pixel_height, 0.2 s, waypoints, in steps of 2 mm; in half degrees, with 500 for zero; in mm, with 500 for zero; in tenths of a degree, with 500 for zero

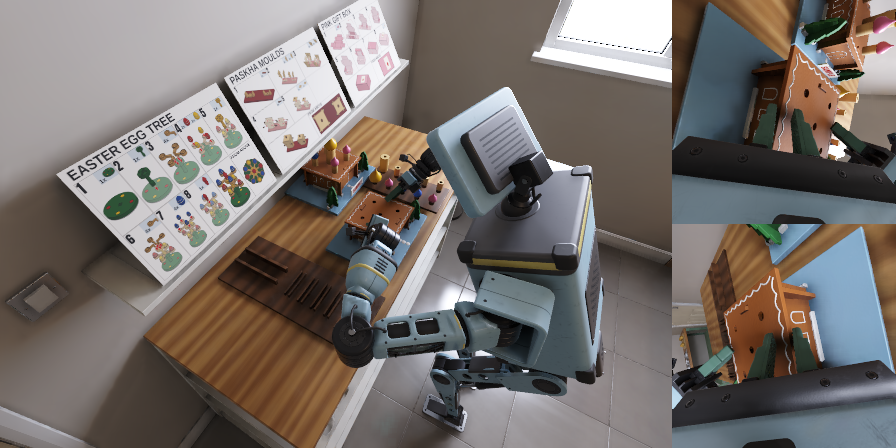R 187 904 958, -70 68 -23, 40 63 66, 23. L 96 905 804, -14 65 75, 37 -67 65, 21. Base. Camera 1858, -1 74 68, 100 1 0

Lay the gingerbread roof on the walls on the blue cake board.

R389198476501499499510 L367228476499501500512
